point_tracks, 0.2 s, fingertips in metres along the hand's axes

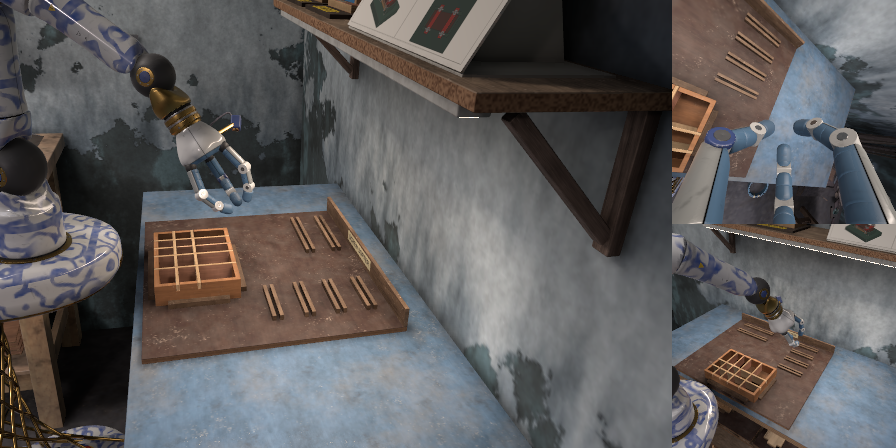R -178 -43 1033, 52 83 20, 19 11 -98, 26, tips 0 -21 146, 18 11 147, -19 11 147. Base. Camera 666, 6 -91 -42
0: (196.5, 141.2, 1.010)
1: (234.7, 198.0, 1.056)
2: (235.3, 199.8, 1.011)
3 thumb: (0.000, -0.021, 0.146)
4 index: (0.018, 0.011, 0.147)
5 middle: (-0.019, 0.011, 0.147)
base: (0.000, 0.000, 0.000)

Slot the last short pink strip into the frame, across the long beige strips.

0: (202.3, 132.6, 0.973)
1: (250.9, 186.8, 1.008)
2: (250.5, 185.5, 0.962)
4 index: (0.018, 0.010, 0.147)
